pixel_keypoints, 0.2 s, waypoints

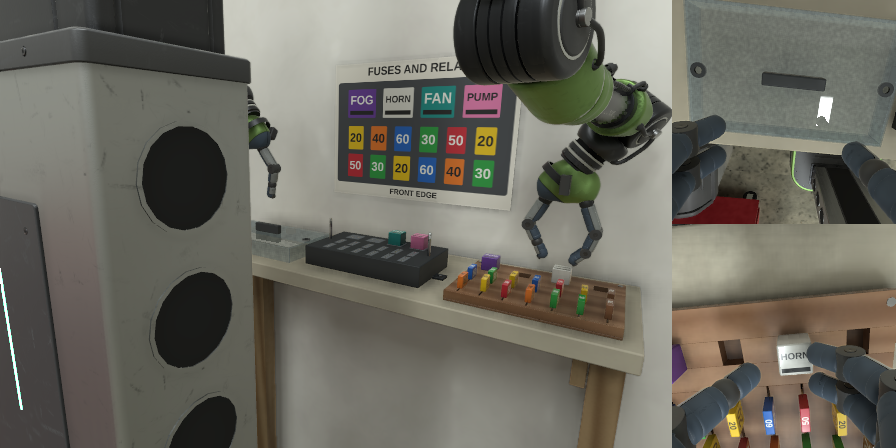R 373 47 734, -2 98 22, 83 14 -53, 32, tips 0 -25 145, 12 24 147, -12 24 146. L -178 -77 949, 0 97 25, 84 14 -53, 80, tips 0 50 145, 12 -48 147, -12 -48 147. Base. Camera 1118, 1 -98 -22

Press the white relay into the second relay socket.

R735453500710554498741562501t500500500i500500500m500499500 L415361500436449498400442502t500500501i500500500m500500500 B500500500
